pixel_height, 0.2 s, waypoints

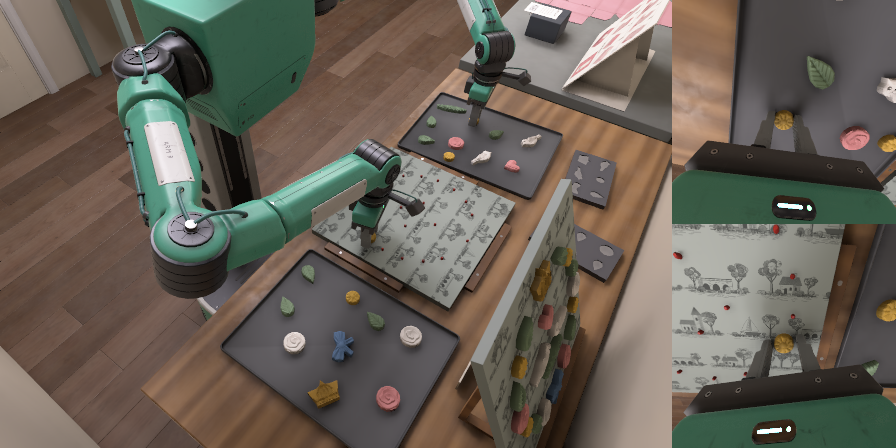R 71 781 609, 0 100 0, -38 0 -92, 36. L 381 792 1024, 0 100 0, -47 0 -88, 27. Base. Camera 810, 0 77 63, 100 0 0

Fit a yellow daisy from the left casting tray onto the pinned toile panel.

R368233030500500500500 L474116020500500500473 B500500500
